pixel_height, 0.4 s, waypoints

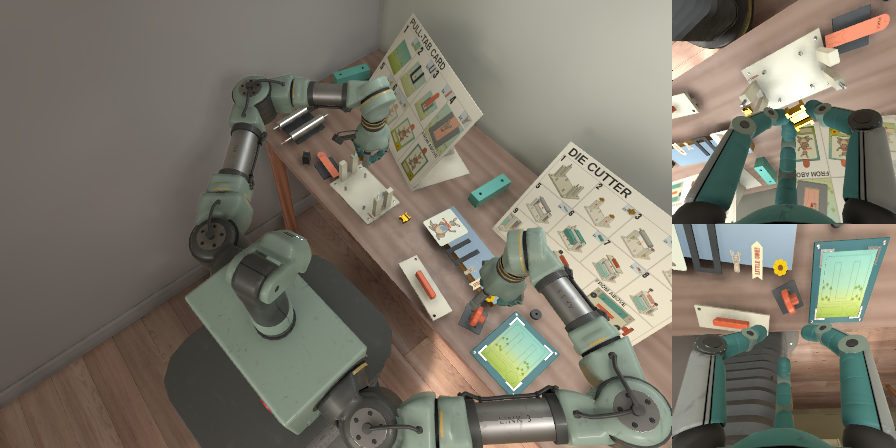R 335 925 328, 0 100 0, 8 0 -100, 45, tips 0 -31 146, 27 15 147, -26 15 147. L 82 931 717, 1 100 -1, -67 1 74, 16, tips 0 35 145, 5 2 144, -8 3 144. Base. Camera 1110, -1 87 49, 100 1 0

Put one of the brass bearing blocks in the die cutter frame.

R487294186500500500501t500500500i500500500m500500500 L352149155500508501497t500484495i495509494m506511493
